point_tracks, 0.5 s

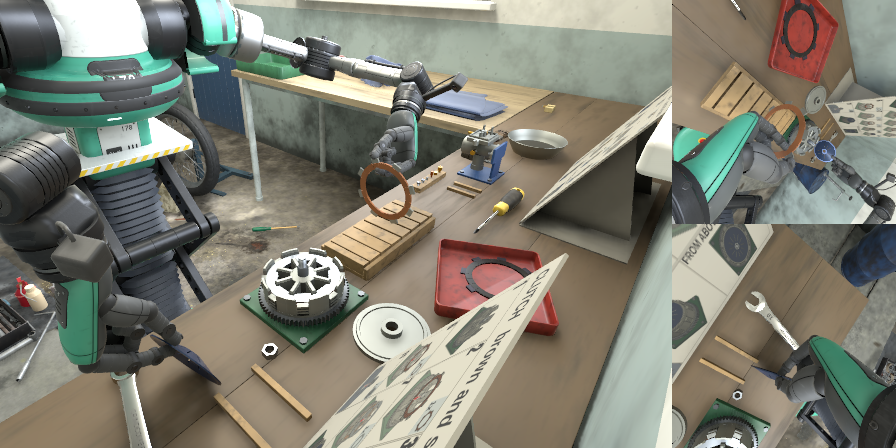R -187 132 433, 50 39 78, -50 86 -10, 0, tips 15 42 123, 17 54 124, 7 45 63, -10 43 56, -22 42 51. L 75 -109 685, -67 41 -62, -29 -91 -29, 5, tips 15 -33 124, 16 -61 125, 7 -45 63, -10 -43 56, -22 -42 51. Base. Camera 436, 0 -84 -54
0: (53.1, 321.4, 0.340)
1: (172.2, 333.8, 0.434)
2: (162.4, 349.7, 0.432)
3: (0.015, 0.042, 0.123)
4: (0.017, 0.054, 0.124)
5: (0.007, 0.045, 0.063)
6: (-0.010, 0.043, 0.056)
7: (-0.022, 0.042, 0.051)
10: (414.5, 141.7, 0.759)
11: (375.6, 154.2, 0.682)
12: (379.2, 167.5, 0.689)
13: (0.015, -0.033, 0.124)
14: (0.016, -0.061, 0.125)
15: (0.007, -0.045, 0.063)
16: (-0.010, -0.043, 0.056)
17: (-0.022, -0.042, 0.051)
base: (0.000, 0.000, 0.000)

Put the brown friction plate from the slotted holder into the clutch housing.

0: (55.0, 322.7, 0.341)
1: (173.8, 334.3, 0.435)
2: (164.0, 350.3, 0.433)
3: (0.016, 0.049, 0.120)
4: (0.018, 0.048, 0.122)
7: (-0.021, 0.041, 0.051)
10: (407.2, 123.5, 0.683)
11: (353.8, 156.4, 0.648)
12: (360.4, 166.4, 0.652)
13: (0.016, -0.047, 0.120)
14: (0.018, -0.048, 0.121)
17: (-0.022, -0.041, 0.052)
